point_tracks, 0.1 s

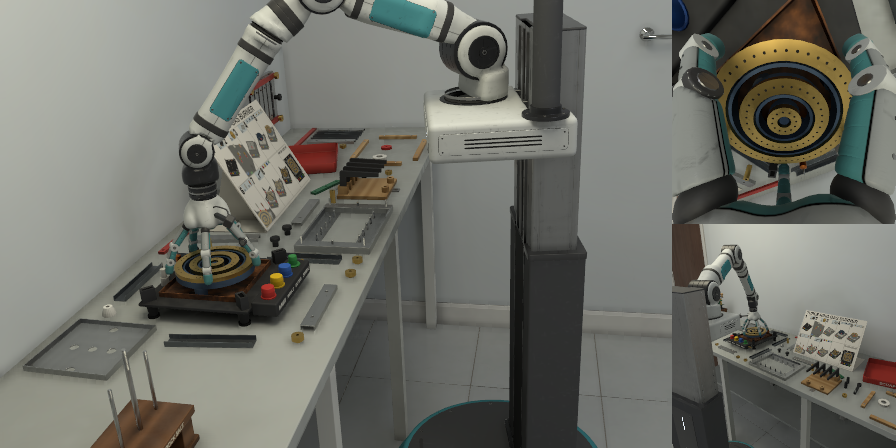R -264 79 1594, 8 92 37, -96 -3 29, 158, tips 0 -98 141, 93 -30 142, 57 78 143, -57 78 142, -93 -30 142. Base. Camera 735, -8 -92 -37
0: (205.0, 208.0, 1.550)
1: (251.2, 261.4, 1.569)
2: (176.5, 257.8, 1.620)
3: (0.000, -0.098, 0.141)
4: (0.093, -0.030, 0.142)
5: (0.057, 0.078, 0.143)
6: (-0.057, 0.078, 0.142)
7: (-0.093, -0.030, 0.142)
base: (0.000, 0.000, 0.000)

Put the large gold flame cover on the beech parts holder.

0: (205.5, 212.6, 1.554)
1: (251.4, 265.8, 1.573)
2: (176.9, 262.0, 1.624)
3: (0.000, -0.100, 0.140)
4: (0.093, -0.030, 0.143)
5: (0.058, 0.079, 0.143)
6: (-0.058, 0.079, 0.142)
7: (-0.094, -0.030, 0.142)
